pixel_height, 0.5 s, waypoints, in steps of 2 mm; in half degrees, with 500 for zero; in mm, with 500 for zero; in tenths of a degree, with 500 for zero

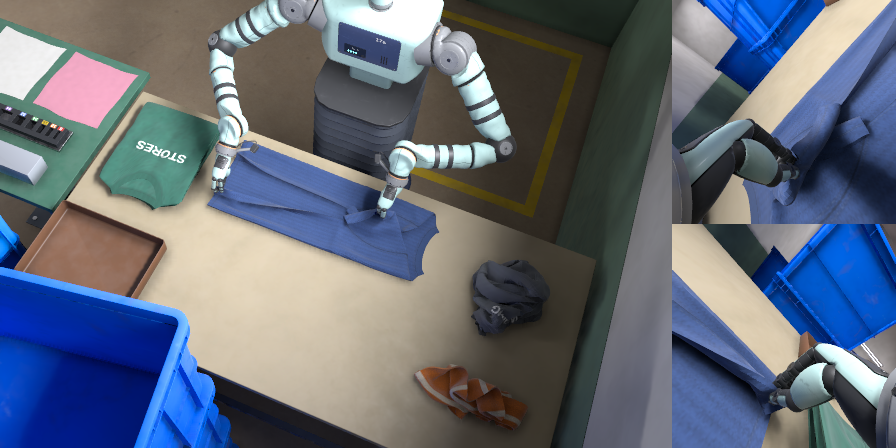R -271 1828 1091, -10 97 -24, -36 -26 -89, 0, tips 11 29 105, 17 40 105, 3 42 106. L 226 1798 1007, 0 100 -1, 37 1 93, 0, tips 12 -30 105, 18 -41 105, 4 -40 105. Base. Camera 2671, 4 88 47, 100 -5 0

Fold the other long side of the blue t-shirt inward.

R220190415500500500500t506532484i498481490m501488493 L381215418t505468483i498520489m500510494 B500500500
